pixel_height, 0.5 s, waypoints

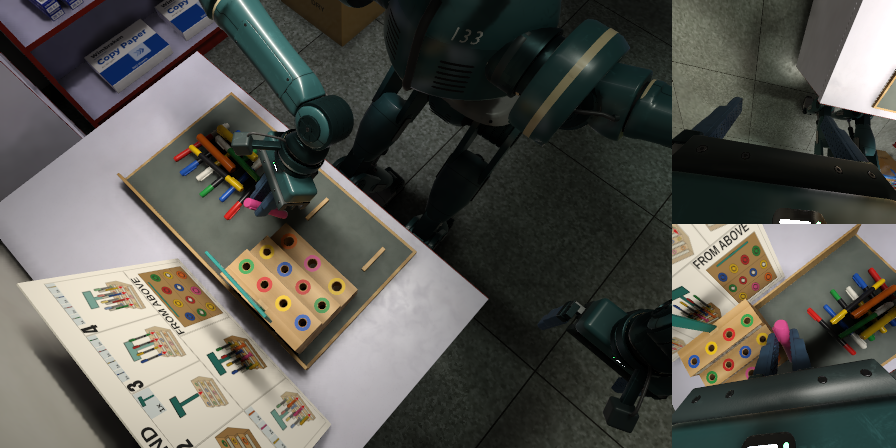R -137 666 284, -54 82 -20, -35 0 94, 17. L 329 636 44, 0 100 0, -72 0 69, 110. Base. Camera 824, -2 94 35, 100 2 0

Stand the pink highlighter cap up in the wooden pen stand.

R310241162471451545483 L583351188 B500500500
